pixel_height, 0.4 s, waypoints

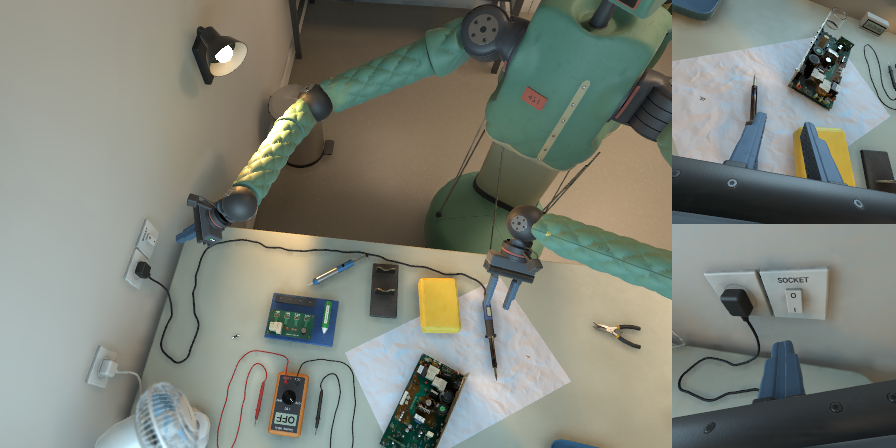R -442 1085 531, -84 50 -21, -24 0 97, 0. L 371 1103 354, -26 65 -72, -96 -13 23, 38. Base. Camera 1257, -2 89 46, 100 3 0

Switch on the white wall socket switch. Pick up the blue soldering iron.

R181237172500500500501 L493296110506479484500
